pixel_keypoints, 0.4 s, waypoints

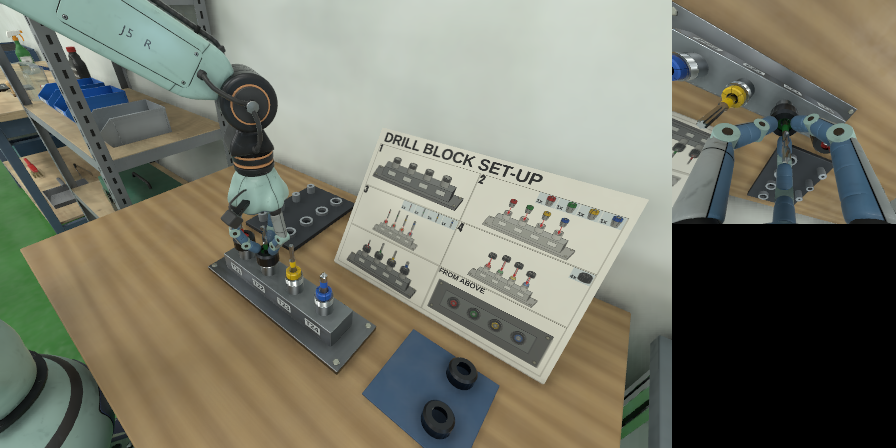R -126 35 562, -2 80 59, -75 -40 52, 19, tips 0 -17 146, 16 9 146, -15 9 147. Base. Camera 481, 1 -80 -59

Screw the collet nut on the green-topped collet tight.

R421443505437535508424524501t500500500i500500500m500500500 B500500500
